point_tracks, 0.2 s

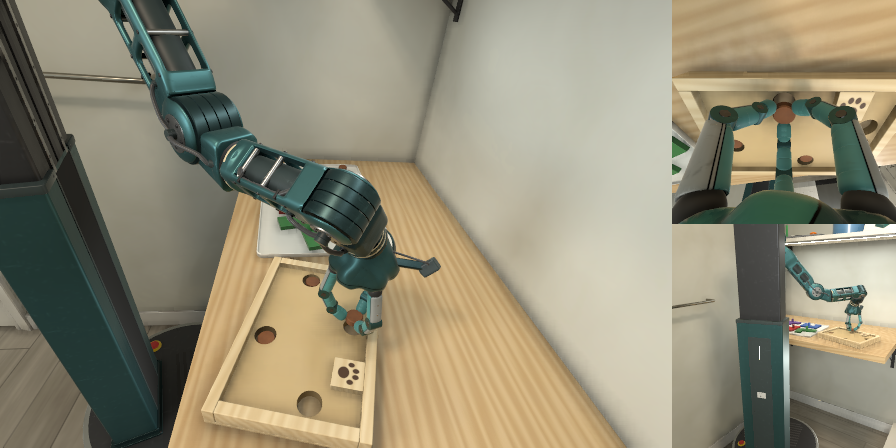R 30 145 520, -9 83 56, -61 40 -68, 23, tips 0 -20 152, 17 10 151, -17 10 151. Base. Camera 1319, 9 -83 -56
0: (363.9, 255.9, 0.453)
1: (361.2, 305.8, 0.534)
2: (345.9, 321.5, 0.505)
3: (0.000, -0.020, 0.152)
4: (0.017, 0.010, 0.151)
5: (-0.017, 0.010, 0.151)
base: (0.000, 0.000, 0.000)

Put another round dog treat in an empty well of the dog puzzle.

0: (364.5, 260.3, 0.458)
1: (359.3, 311.7, 0.534)
2: (349.4, 322.0, 0.515)
3: (0.000, -0.010, 0.147)
4: (0.005, 0.003, 0.145)
5: (-0.005, 0.003, 0.145)
